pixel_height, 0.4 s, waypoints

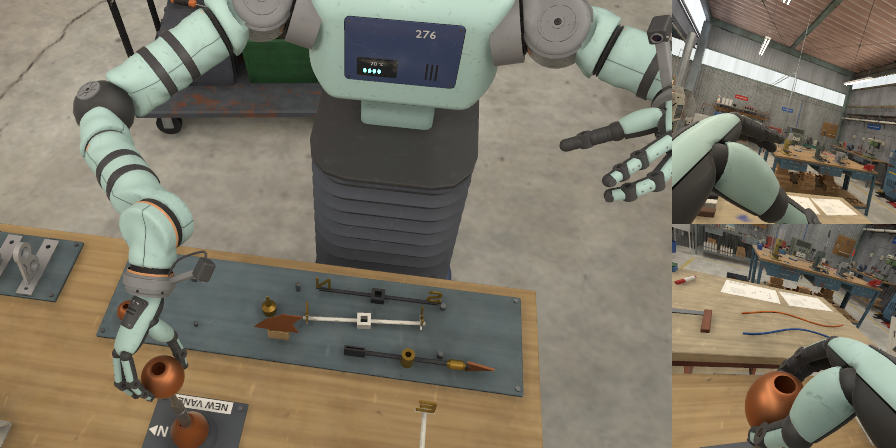R -230 779 348, 32 87 -38, -67 -8 -74, 44, tips 13 8 104, 20 65 106, 5 65 106. L 237 432 407, -93 29 -21, -7 42 90, 81, tips 13 10 103, 18 -89 104, 3 -89 105. Base. Camera 997, 0 79 61, 100 0 0

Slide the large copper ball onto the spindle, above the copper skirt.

R174402136500500500485t501518498i499491499m500491498 L590162565500500500500 B500500500
